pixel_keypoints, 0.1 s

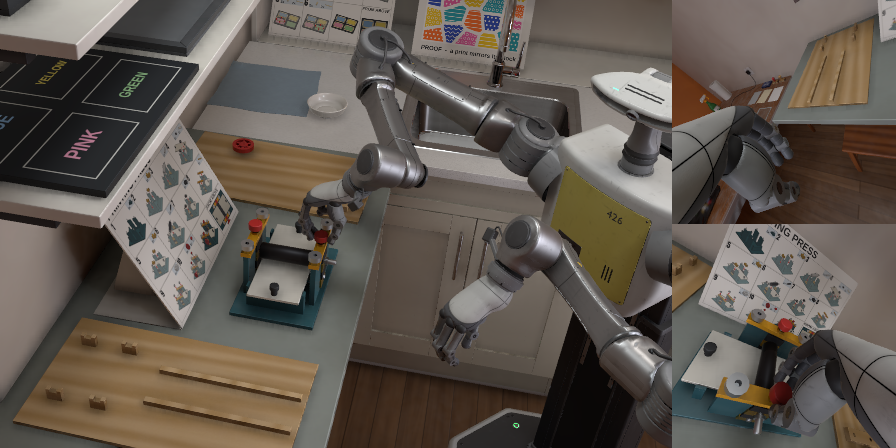R -30 24 1775, -6 80 60, -88 -32 35, 26, tips 15 29 134, 26 72 135, 6 71 135, -11 47 60. L 211 214 1489, -6 79 60, 84 -28 46, 30, tips 15 -28 134, 25 -74 135, 7 -73 135, -11 -74 131. Base. Camera 1235, 6 -80 -60

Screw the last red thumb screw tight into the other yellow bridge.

R487445500495522499474509501t500497500i500503500m500504500r500499500 L628604500628673499608686501t500500500i499499500m500501500r500500500 B500500500
